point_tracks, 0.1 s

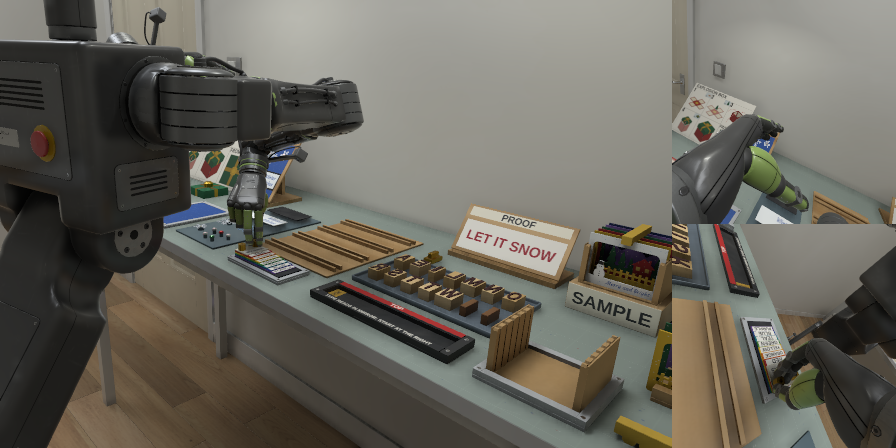R -172 31 1122, -3 96 29, -3 29 -96, 6, tips 16 37 124, 25 57 126, 6 57 125, -10 43 56, -22 42 51. L -263 -330 1220, 84 49 24, -7 53 -84, 96, tips 15 12 123, 21 -106 124, 4 -106 125, -13 -107 122, -28 -104 102. Base. Camera 1229, 4 -95 -30
0: (254.3, 182.5, 1.087)
1: (255.9, 235.4, 1.134)
2: (253.8, 239.1, 1.109)
3: (0.016, 0.037, 0.124)
4: (0.025, 0.057, 0.126)
5: (0.006, 0.057, 0.125)
6: (-0.010, 0.043, 0.056)
7: (-0.022, 0.042, 0.051)
10: (175.7, 52.6, 1.191)
11: (215.8, 89.8, 1.171)
12: (228.4, 74.6, 1.269)
13: (0.015, 0.012, 0.123)
14: (0.021, -0.106, 0.124)
15: (0.004, -0.106, 0.125)
16: (-0.013, -0.107, 0.122)
17: (-0.028, -0.104, 0.102)
base: (0.000, 0.000, 0.000)

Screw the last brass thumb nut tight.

0: (253.8, 182.5, 1.086)
1: (254.4, 235.1, 1.134)
2: (254.9, 239.3, 1.108)
3: (0.016, 0.034, 0.124)
4: (0.025, 0.060, 0.126)
5: (0.006, 0.059, 0.125)
6: (-0.010, 0.044, 0.056)
7: (-0.021, 0.041, 0.052)
10: (175.7, 52.6, 1.191)
11: (215.8, 89.9, 1.171)
12: (228.5, 74.7, 1.269)
